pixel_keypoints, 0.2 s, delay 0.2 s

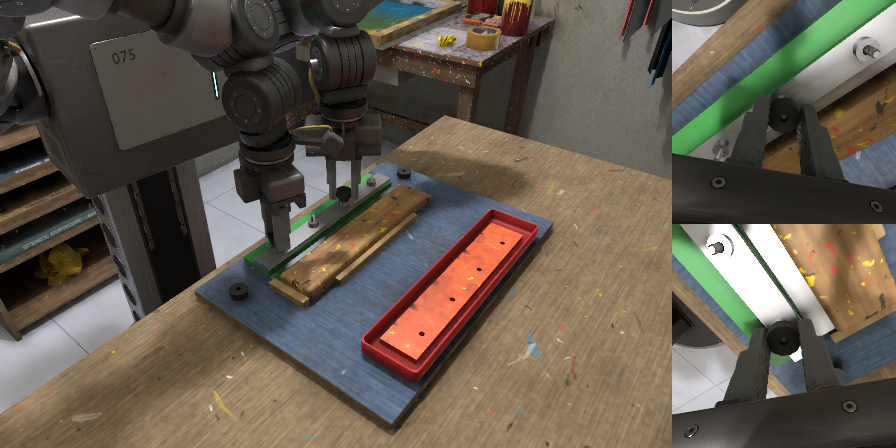R -83 17 731, 2 81 59, 49 50 -71, 24. L 12 -54 824, 2 81 59, 100 -1 -1, 23. Camera 507, -2 -81 -59

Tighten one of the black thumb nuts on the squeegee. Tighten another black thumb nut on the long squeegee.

R434405500445510489437522512 L506344500511452493503444508
